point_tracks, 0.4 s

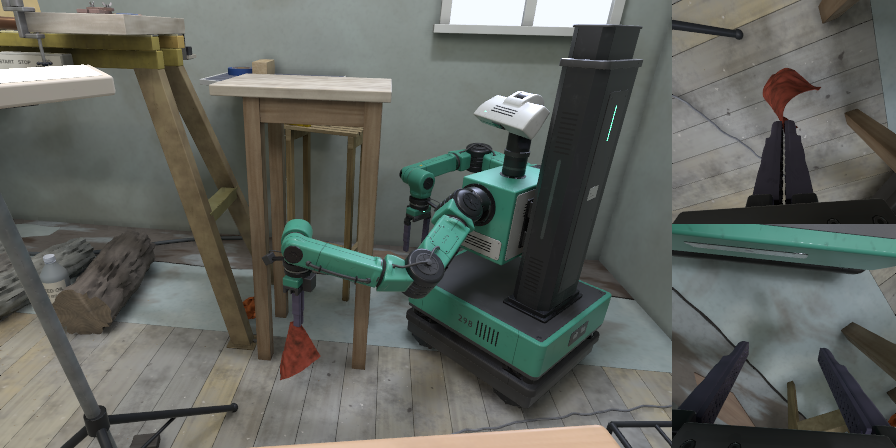R 271 69 1515, -2 92 40, -78 24 -58, 80. L -93 238 1091, -2 92 40, 37 -36 86, 2. Camera 923, 2 -91 -40
0: (417.5, 210.8, 1.466)
1: (423.9, 239.5, 1.543)
2: (404.0, 247.2, 1.486)
10: (296.9, 277.1, 1.043)
11: (299.4, 316.8, 1.101)
12: (295.6, 321.7, 1.082)

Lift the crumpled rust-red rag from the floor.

0: (417.6, 210.8, 1.466)
1: (423.9, 239.5, 1.543)
2: (404.0, 247.1, 1.486)
10: (296.9, 277.1, 1.043)
11: (299.6, 316.7, 1.101)
12: (295.4, 321.9, 1.081)
